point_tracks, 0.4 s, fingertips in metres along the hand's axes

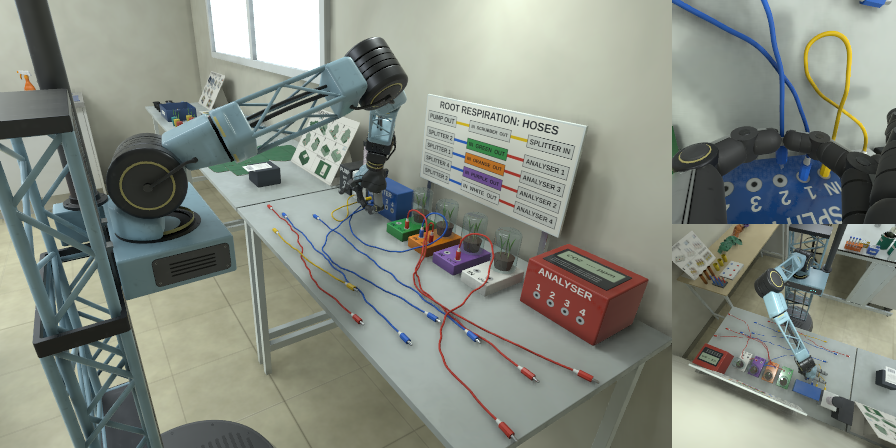R 108 -59 1540, -12 76 64, -54 -59 60, 1, tips 0 -15 158, 30 116 164, 0 9 160, -30 115 165. Base. Camera 659, 0 -90 -43
0: (370.5, 179.6, 1.464)
1: (366.4, 208.6, 1.534)
2: (363.0, 205.2, 1.547)
3 thumb: (0.000, -0.015, 0.158)
4 index: (0.030, 0.116, 0.164)
5 middle: (0.000, 0.009, 0.160)
6 ring: (-0.030, 0.115, 0.165)
base: (0.000, 0.000, 0.000)

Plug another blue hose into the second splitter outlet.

0: (373.2, 178.3, 1.466)
1: (368.8, 207.1, 1.537)
2: (365.6, 204.0, 1.549)
3 thumb: (0.000, -0.012, 0.156)
5 middle: (0.000, 0.004, 0.158)
6 ring: (-0.030, 0.120, 0.161)
